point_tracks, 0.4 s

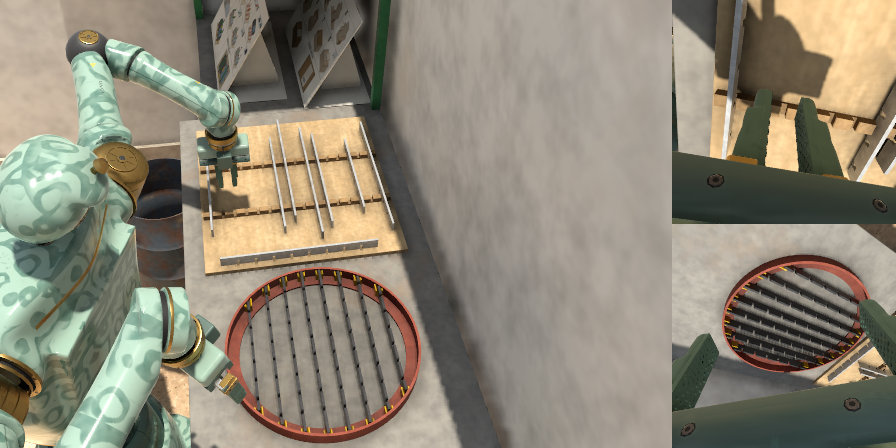R -186 213 971, 11 48 87, -80 -48 36, 110. L -251 -100 1558, -3 67 74, 98 -11 14, 20. Base. Camera 1176, 3 -68 -74
0: (180.9, 343.6, 0.867)
1: (240.1, 395.8, 0.948)
2: (174.4, 345.6, 0.995)
10: (221.6, 140.4, 1.469)
11: (235.3, 179.0, 1.561)
12: (218.0, 180.7, 1.555)
base: (0.000, 0.000, 0.000)

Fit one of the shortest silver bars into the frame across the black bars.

0: (180.8, 343.7, 0.867)
1: (240.0, 395.9, 0.948)
2: (174.4, 345.7, 0.995)
10: (201.3, 141.2, 1.488)
11: (215.7, 179.7, 1.579)
12: (198.6, 181.3, 1.573)
